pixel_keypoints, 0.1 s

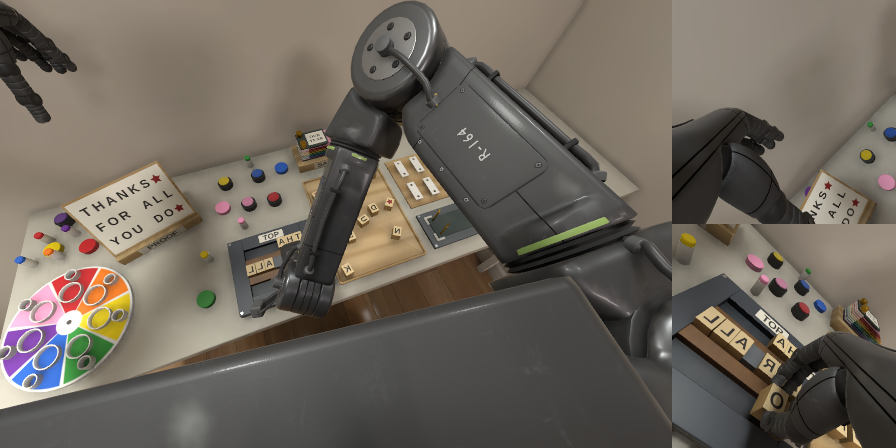R -85 98 555, 0 48 88, -32 -83 45, 22, tips 12 22 104, 20 55 105, 6 56 105, -9 35 47, -18 35 43. L -346 -167 314, 0 48 88, 22 86 -47, 81, tips 13 10 103, 18 -89 104, 3 -90 105, -11 -90 102, -24 -88 86. Base. Head -13 61. Camera 589, 0 -48 -88

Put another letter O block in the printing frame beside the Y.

R452535513462575517459559505t501512497i499494498m500495498r500500500l500500500 L108112498203335499228260499 B500500500
